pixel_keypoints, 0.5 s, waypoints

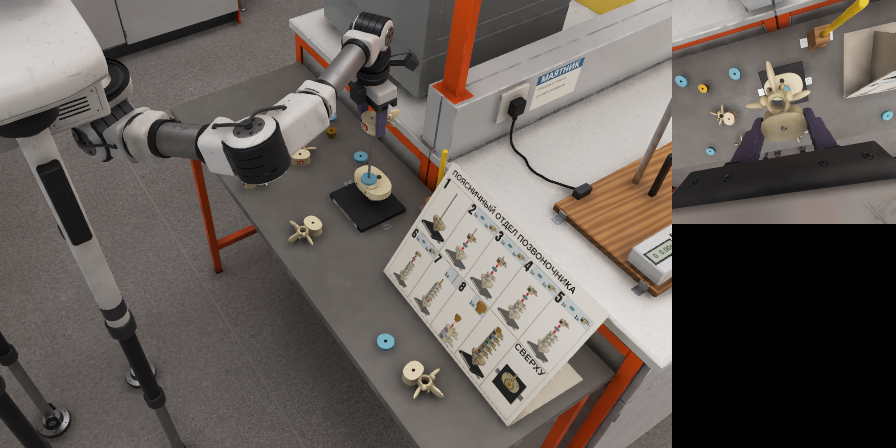R 77 -217 1410, 4 64 76, 53 63 -56, 54. Base. Camera 1171, 1 -66 -75

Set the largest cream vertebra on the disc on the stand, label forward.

R517309506525347509542372512 B500500500
